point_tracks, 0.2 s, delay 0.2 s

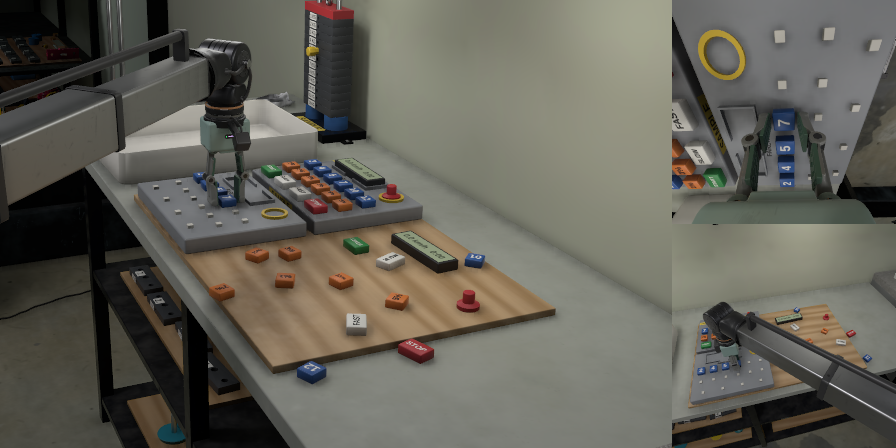R -187 -51 1663, -2 93 36, -90 13 -40, 35. Base. Camera 618, 3 -93 -36
0: (223.9, 125.1, 1.620)
1: (240.2, 191.4, 1.674)
2: (209.7, 195.3, 1.652)
base: (0.000, 0.000, 0.000)

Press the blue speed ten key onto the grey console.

0: (233.5, 109.3, 1.603)
1: (249.4, 176.6, 1.658)
2: (219.1, 180.6, 1.634)
